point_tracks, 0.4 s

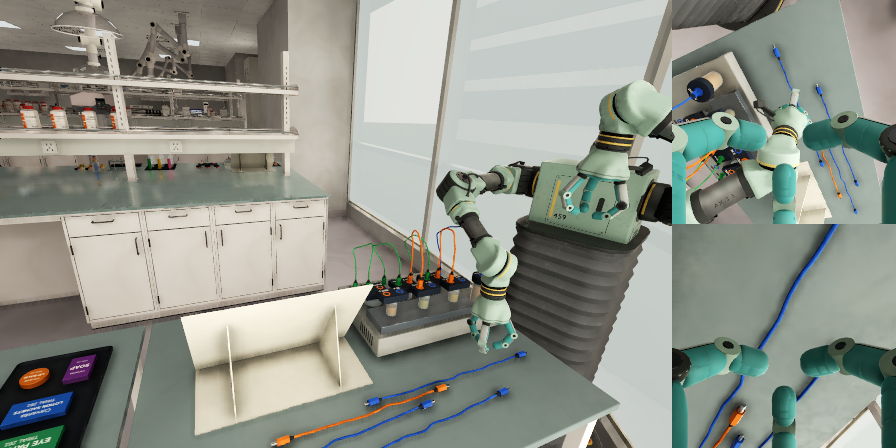R 402 329 873, 1 97 22, 37 21 -90, 26, tips 0 -21 132, 18 11 132, -18 10 132. L 569 -21 753, -8 91 40, 49 38 -78, 29, tips 0 23 133, 20 -11 133, -20 -11 133. Base. Camera 658, 4 -94 -33
0: (490.4, 305.1, 0.846)
1: (479.2, 341.8, 0.893)
2: (492.9, 351.3, 0.852)
3: (0.000, -0.021, 0.132)
4: (0.018, 0.011, 0.132)
5: (-0.018, 0.010, 0.132)
10: (604.1, 162.1, 0.705)
11: (594.8, 217.7, 0.733)
12: (571.4, 209.9, 0.772)
13: (0.000, 0.023, 0.133)
14: (0.020, -0.011, 0.133)
15: (-0.020, -0.011, 0.133)
base: (0.000, 0.000, 0.000)

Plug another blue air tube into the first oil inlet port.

0: (489.2, 316.5, 0.853)
1: (478.2, 352.3, 0.901)
2: (491.9, 362.1, 0.859)
5: (-0.018, 0.011, 0.132)
10: (604.2, 162.0, 0.705)
11: (594.9, 217.7, 0.733)
12: (571.6, 209.9, 0.772)
